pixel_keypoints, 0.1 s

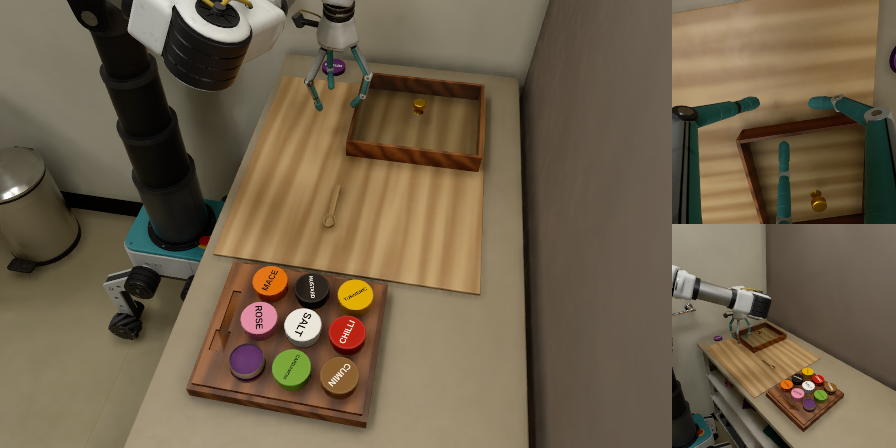R -3 -273 1226, -4 60 80, 76 -51 41, 70, tips 0 -41 200, 36 21 200, -36 21 199. Base. Camera 870, -1 -63 -78

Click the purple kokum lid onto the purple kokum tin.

R501211539484297532510266539t500500500i500500500m500500500 B500500500
